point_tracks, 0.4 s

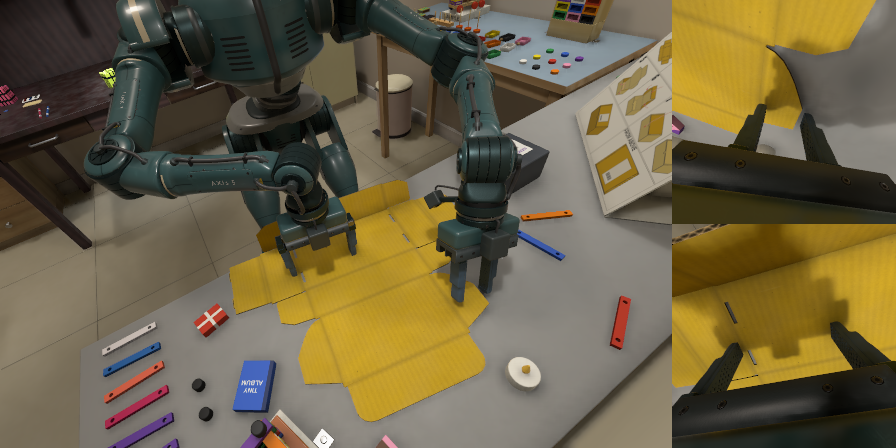R -25 66 610, 14 70 70, 94 -32 12, 109. L 219 104 514, 8 91 40, 94 -20 27, 44. Base. Camera 1198, -14 -68 -72
0: (309.1, 212.3, 0.525)
1: (289.5, 268.8, 0.601)
2: (353.2, 246.3, 0.618)
10: (477.9, 219.1, 0.466)
11: (486.7, 282.5, 0.523)
12: (454.3, 292.6, 0.505)
base: (0.000, 0.000, 0.000)

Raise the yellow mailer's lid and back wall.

0: (311.1, 219.0, 0.541)
1: (290.2, 273.1, 0.616)
2: (352.4, 250.7, 0.636)
10: (476.0, 223.2, 0.470)
11: (479.6, 287.8, 0.526)
12: (448.3, 296.2, 0.505)
base: (0.000, 0.000, 0.001)
